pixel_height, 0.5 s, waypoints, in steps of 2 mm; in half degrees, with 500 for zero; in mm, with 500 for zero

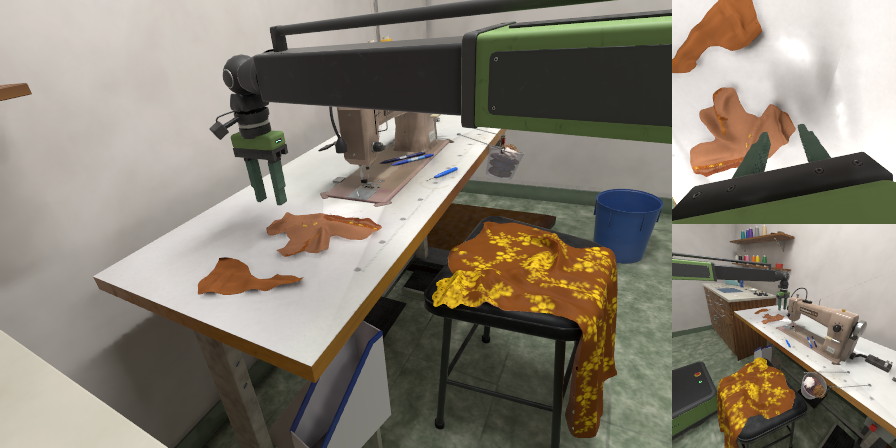R -192 343 813, 0 100 0, -84 0 54, 48. Camera 1175, -6 47 88, 99 14 0

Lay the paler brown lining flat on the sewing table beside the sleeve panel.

R272200416501500502464
